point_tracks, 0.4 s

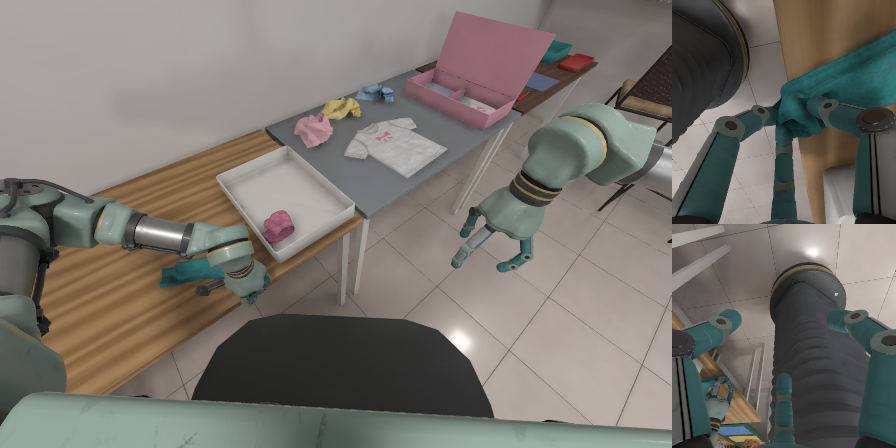R 275 57 497, -15 69 71, 1 72 -69, 89, tips 0 -53 147, 46 26 146, -46 26 147. L -214 180 661, -6 59 81, -85 -45 27, 19, tips 0 33 146, 8 -5 147, -9 -5 146. Base. Head 3 52. Camera 1425, 0 -62 -79
0: (514.3, 207.3, 0.412)
1: (464.4, 231.0, 0.535)
2: (486.2, 275.7, 0.459)
3: (0.000, -0.053, 0.147)
4: (0.046, 0.026, 0.146)
5: (-0.046, 0.026, 0.147)
10: (242.6, 271.6, 0.565)
11: (247.9, 287.6, 0.667)
12: (259.2, 295.3, 0.656)
13: (0.000, 0.033, 0.146)
14: (0.008, -0.005, 0.147)
15: (-0.009, -0.005, 0.146)
base: (0.000, 0.000, 0.000)
head: (0.049, 0.900)

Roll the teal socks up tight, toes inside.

0: (514.0, 207.2, 0.411)
1: (464.3, 230.9, 0.535)
2: (486.1, 275.8, 0.459)
4: (0.046, 0.027, 0.146)
5: (-0.046, 0.027, 0.147)
10: (236.5, 267.4, 0.570)
11: (246.3, 286.4, 0.669)
12: (256.4, 293.1, 0.657)
13: (0.000, 0.028, 0.147)
